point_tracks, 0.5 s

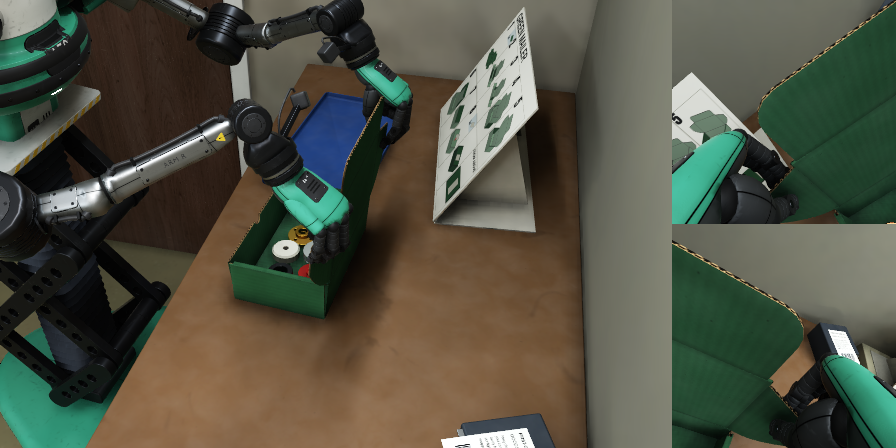R -17 28 1048, -3 69 72, 89 35 -30, 0, tips 15 39 124, 18 52 126, 4 51 124, -12 50 122, -27 49 109. L 78 -147 1256, -11 81 58, -94 -28 21, 0, tips 15 -40 124, 22 -53 124, 7 -52 125, -9 -40 60, -21 -40 54. Base. Camera 1656, 0 -77 -64
0: (324.8, 182.0, 0.962)
1: (317.4, 240.0, 1.051)
2: (329.5, 244.9, 1.045)
3: (0.015, 0.039, 0.124)
4: (0.018, 0.052, 0.126)
5: (0.004, 0.051, 0.124)
6: (-0.012, 0.050, 0.122)
7: (-0.027, 0.049, 0.109)
10: (390.8, 74.3, 1.187)
11: (374.7, 136.8, 1.258)
12: (385.6, 139.8, 1.254)
13: (0.015, -0.040, 0.124)
14: (0.022, -0.053, 0.124)
15: (0.007, -0.052, 0.125)
16: (-0.009, -0.040, 0.060)
17: (-0.021, -0.040, 0.054)
base: (0.000, 0.000, 0.000)

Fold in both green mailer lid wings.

0: (306.6, 179.1, 0.967)
1: (309.6, 237.3, 1.058)
2: (320.4, 242.7, 1.048)
3: (0.018, 0.067, 0.111)
4: (0.020, 0.034, 0.119)
5: (0.004, 0.047, 0.122)
6: (-0.012, 0.046, 0.120)
10: (375.3, 71.7, 1.194)
11: (365.9, 137.3, 1.259)
12: (377.4, 138.0, 1.258)
13: (0.018, -0.067, 0.112)
14: (0.021, -0.042, 0.120)
15: (0.005, -0.037, 0.117)
16: (-0.010, -0.042, 0.056)
17: (-0.021, -0.042, 0.051)
